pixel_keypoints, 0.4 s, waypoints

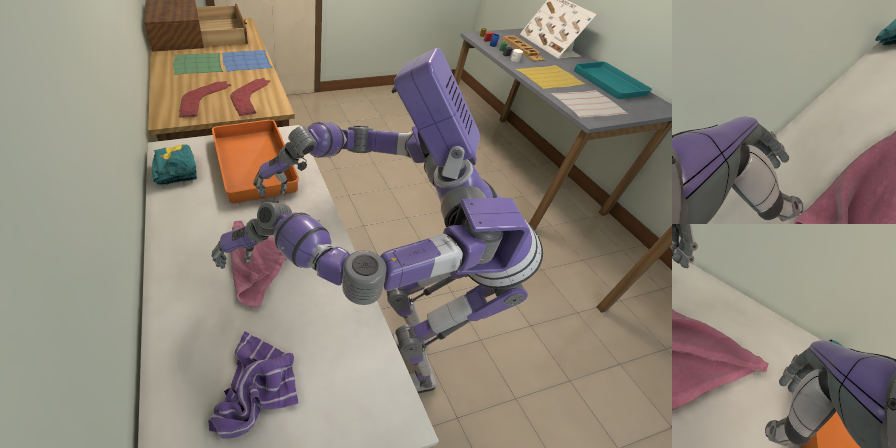R -216 -109 1360, -5 70 71, -100 2 -9, 47, tips 15 16 124, 21 78 125, 4 78 125, -12 78 121. L -290 100 1150, -16 70 70, 98 5 17, 48, tips 15 -15 125, 21 -78 126, 4 -78 125, -12 -78 121. Base. Camera 1034, 5 -70 -71

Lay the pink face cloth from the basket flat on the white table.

R434412497445455497428455498t500500500i500501500r500500500 L399510500411554500390552502t500498500i500500499m500501500r500501500 B500500500
